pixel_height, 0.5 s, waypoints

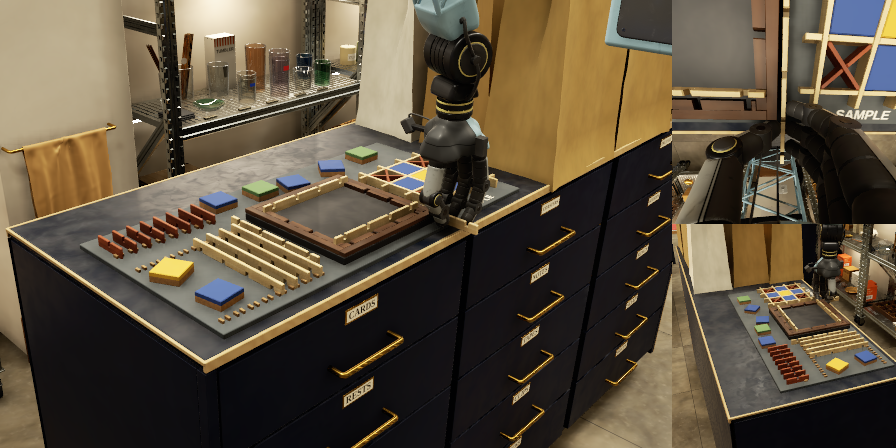R 207 539 1214, 4 100 5, 69 -6 72, 4, tips 0 -16 177, 30 11 179, 0 12 178, -30 12 178. Base. Camera 574, 1 42 91, 100 -2 0

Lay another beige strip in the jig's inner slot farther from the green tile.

R435186078501470498496t500522489i500488495m500489495r500489495 B500500500
